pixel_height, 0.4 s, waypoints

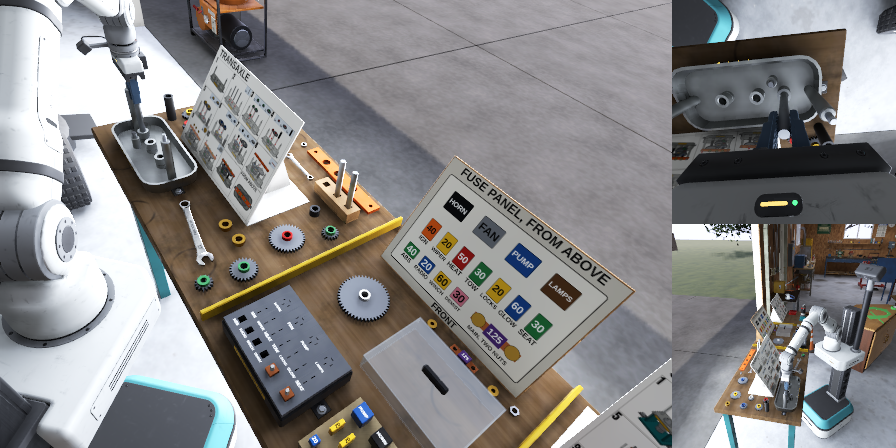R -466 626 1020, -1 100 0, -59 -1 81, 15. Base. Camera 774, 9 71 70, 99 -13 0

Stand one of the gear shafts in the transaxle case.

R135099138500500500485 B500500500
